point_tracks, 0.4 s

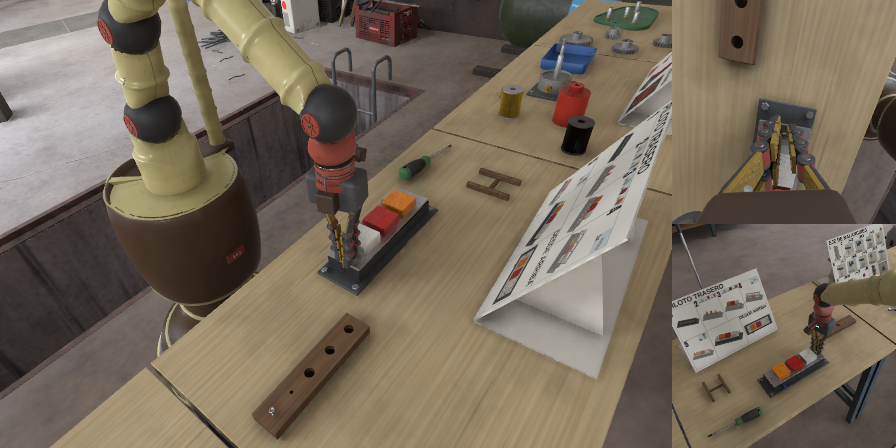R 16 52 807, 9 76 65, -90 -22 38, 8. Base. Camera 628, -8 -76 -65
0: (337.8, 199.7, 0.729)
1: (350.6, 252.8, 0.802)
2: (336.7, 249.1, 0.813)
base: (0.000, 0.000, 0.000)

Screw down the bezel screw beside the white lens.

0: (335.9, 198.0, 0.733)
1: (343.5, 253.8, 0.801)
2: (339.4, 244.8, 0.820)
